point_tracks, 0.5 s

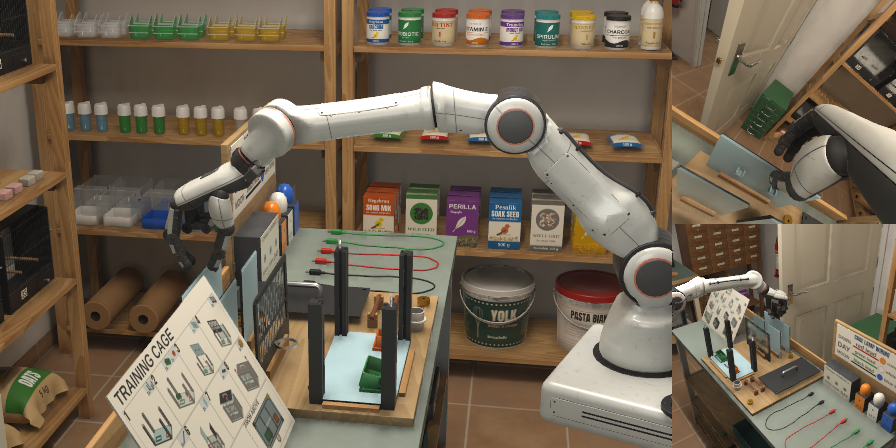R -250 66 1866, -5 94 33, -98 -10 15, 25, tips 22 43 177, 34 90 178, 9 90 178, -14 57 94, -30 55 84. Base. Camera 889, -1 -95 -32
0: (199.7, 196.8, 1.826)
1: (211.4, 259.9, 1.862)
2: (187.7, 257.2, 1.869)
3: (0.022, 0.043, 0.177)
4: (0.034, 0.090, 0.178)
5: (0.009, 0.090, 0.178)
6: (-0.014, 0.057, 0.094)
7: (-0.030, 0.055, 0.084)
base: (0.000, 0.000, 0.000)

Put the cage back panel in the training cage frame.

0: (200.7, 213.4, 1.836)
1: (208.3, 275.3, 1.874)
2: (192.7, 273.5, 1.878)
3: (0.022, 0.054, 0.175)
4: (0.034, 0.084, 0.177)
5: (0.009, 0.081, 0.176)
6: (-0.014, 0.057, 0.092)
7: (-0.030, 0.055, 0.083)
